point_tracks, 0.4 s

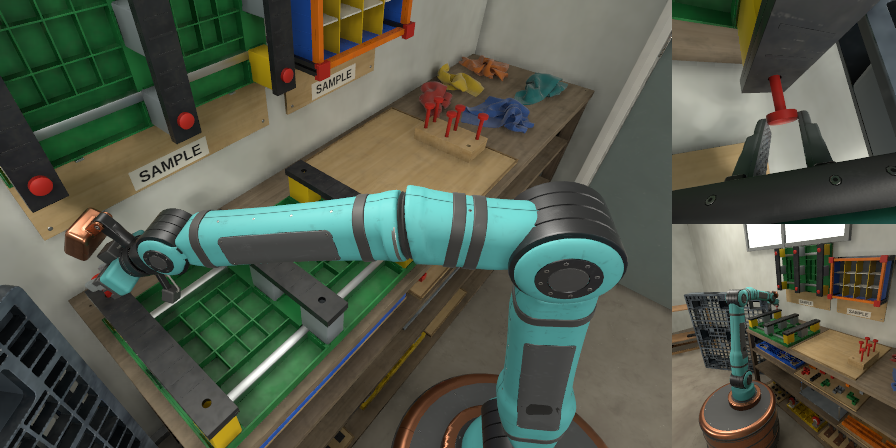R -436 98 771, -80 31 51, -18 69 -70, 30. Camera 788, 1 -72 -70
0: (135.3, 258.4, 0.710)
1: (106.8, 265.5, 0.789)
2: (91.0, 286.6, 0.753)

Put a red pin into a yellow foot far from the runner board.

0: (142.4, 267.6, 0.734)
1: (110.7, 277.6, 0.806)
2: (99.7, 294.7, 0.777)
